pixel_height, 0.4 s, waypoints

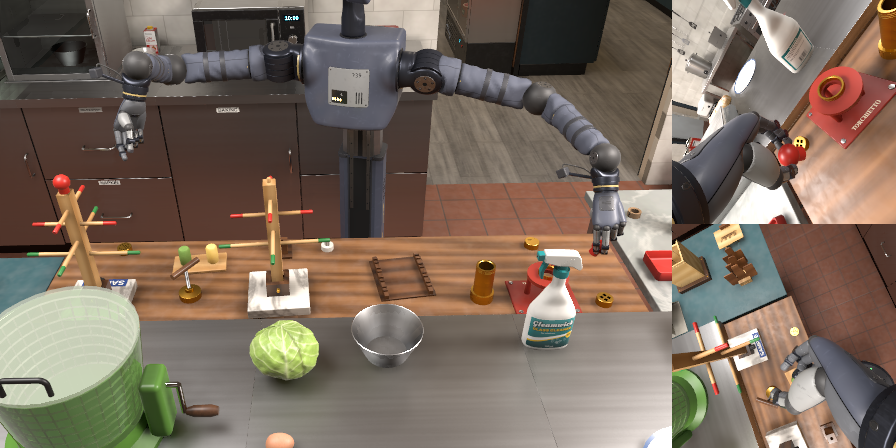R -552 771 1436, 18 63 -76, -57 69 44, 18, tips 15 23 124, 15 70 125, 7 43 74, -10 40 66, -21 39 59. L 661 983 1296, 19 98 1, 23 -6 97, 28, tips 15 -24 125, 25 -67 126, 7 -67 125, -10 -43 56, -22 -42 51. Base. Camera 1127, -1 57 82, 100 2 0

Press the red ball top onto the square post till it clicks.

R126151356500500500501t500501500i500499500m500500500r500500500l500500500 L558229198494545522485t504465486i497520493m499517493r500500500l500500500
